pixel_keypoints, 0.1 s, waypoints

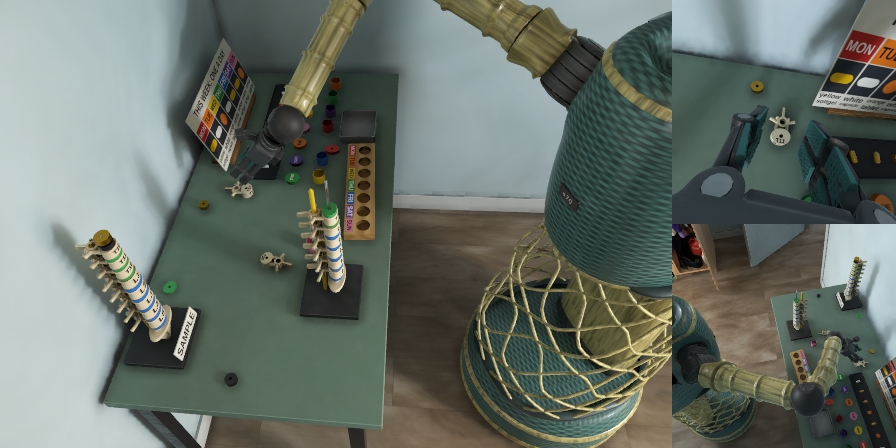R -245 -152 1380, -55 37 75, 30 -75 59, 52. Base. Camera 1063, -7 -64 -77

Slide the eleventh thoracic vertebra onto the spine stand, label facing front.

R425388521401433518410406518
